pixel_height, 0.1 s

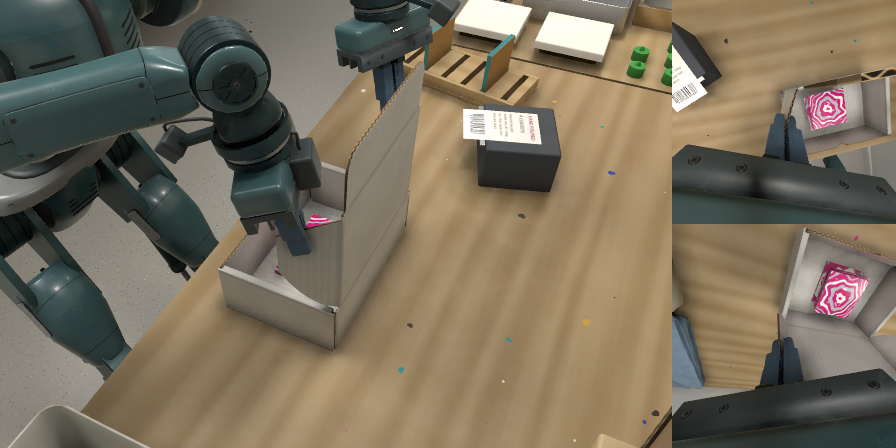R -40 467 438, 24 97 1, -1 -1 100, 2. L 69 467 660, 15 97 -19, -78 0 -62, 2. Base. Camera 660, 0 71 70, 100 0 0

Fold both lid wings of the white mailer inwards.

R302227193499543501501 L383115193500457499501 B500500500
